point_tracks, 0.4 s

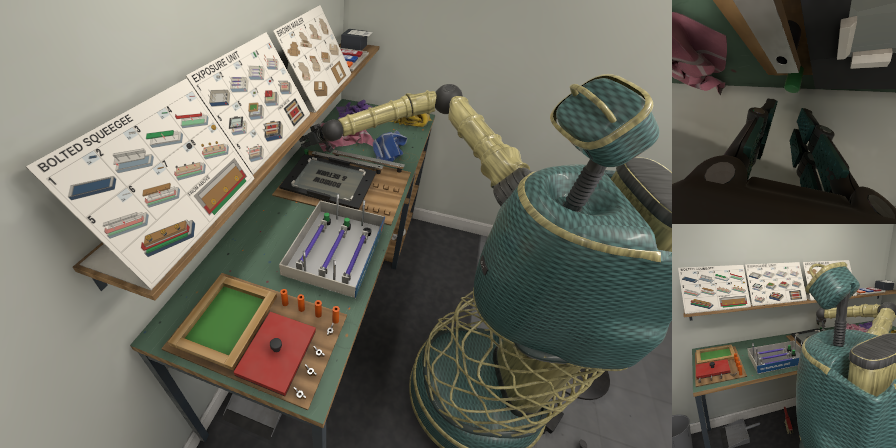R -135 -383 1662, -53 -1 85, -77 42 -48, 30. Camera 937, 2 -74 -68
0: (318.6, 134.8, 1.560)
1: (310.1, 138.2, 1.673)
2: (301.3, 141.6, 1.650)

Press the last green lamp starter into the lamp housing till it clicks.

0: (318.1, 138.5, 1.579)
1: (310.1, 141.4, 1.694)
2: (300.3, 145.3, 1.666)
